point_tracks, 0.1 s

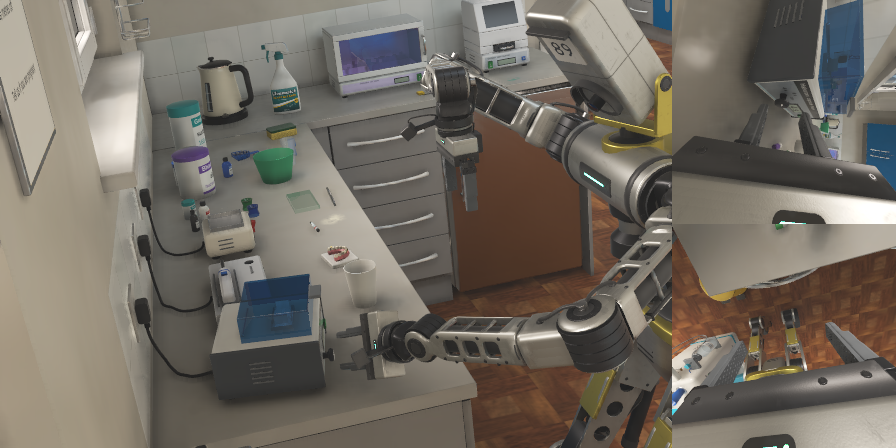R 233 -56 1691, 14 92 37, -18 -34 92, 110. L 19 222 1597, -61 20 76, -12 -98 16, 44. Camera 1728, -14 -92 -37
0: (454.4, 131.3, 1.647)
1: (471.4, 204.1, 1.631)
2: (449.8, 182.5, 1.751)
10: (390.7, 342.4, 1.505)
11: (343.4, 331.0, 1.602)
12: (347.8, 367.5, 1.591)

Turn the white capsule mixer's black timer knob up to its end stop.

0: (454.4, 131.2, 1.647)
1: (471.5, 204.0, 1.631)
2: (449.8, 182.5, 1.751)
10: (382.8, 349.9, 1.520)
11: (335.4, 334.4, 1.614)
12: (339.9, 370.5, 1.608)
